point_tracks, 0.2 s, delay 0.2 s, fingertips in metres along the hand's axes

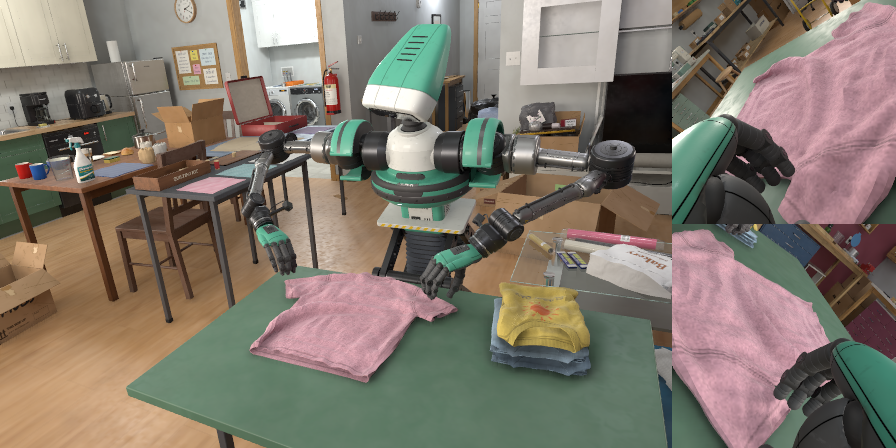R -138 126 1360, 24 97 8, 47 -4 -88, 39, tips 15 19 125, 21 73 125, 4 73 125, -12 73 122, -28 74 109. L 249 162 1156, -19 93 32, 98 14 15, 38, tips 15 -19 124, 21 -72 125, 4 -73 125, -13 -73 122, -28 -76 109. Base. Camera 628, -9 -94 -34
0: (275.6, 226.5, 1.350)
1: (282.3, 267.0, 1.386)
2: (290.3, 267.8, 1.334)
3 thumb: (0.015, 0.019, 0.125)
4 index: (0.021, 0.073, 0.125)
5 middle: (0.004, 0.073, 0.125)
6 ring: (-0.012, 0.073, 0.122)
7 little: (-0.028, 0.074, 0.109)
10: (451.5, 244.8, 1.119)
11: (449.7, 291.9, 1.161)
12: (426.9, 288.9, 1.152)
13 thumb: (0.015, -0.019, 0.124)
14 index: (0.021, -0.072, 0.125)
15 middle: (0.004, -0.073, 0.125)
16 ring: (-0.013, -0.073, 0.122)
17 little: (-0.028, -0.076, 0.109)
base: (0.000, 0.000, 0.000)

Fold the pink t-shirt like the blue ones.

0: (265.6, 220.8, 1.269)
1: (270.9, 263.2, 1.310)
2: (279.1, 265.3, 1.266)
3 thumb: (0.015, 0.025, 0.123)
4 index: (0.021, 0.070, 0.125)
5 middle: (0.004, 0.071, 0.125)
6 ring: (-0.012, 0.071, 0.122)
7 little: (-0.027, 0.074, 0.109)
10: (422.2, 226.9, 1.131)
11: (424.1, 273.6, 1.173)
12: (404.2, 272.3, 1.168)
13 thumb: (0.015, -0.024, 0.124)
14 index: (0.021, -0.068, 0.125)
15 middle: (0.004, -0.069, 0.125)
16 ring: (-0.013, -0.070, 0.122)
17 little: (-0.028, -0.073, 0.109)
